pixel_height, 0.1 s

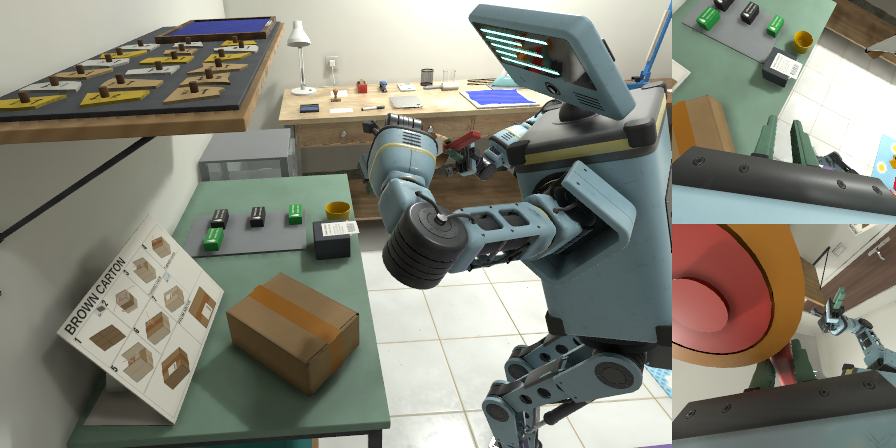R 329 495 1264, -68 -56 -47, -4 68 -73, 22. L 77 461 930, -18 82 54, 95 0 32, 20. Base. Camera 802, -2 51 86, 100 4 0

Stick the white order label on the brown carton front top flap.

R448146308501500501478 L374187341500500500500 B483478463
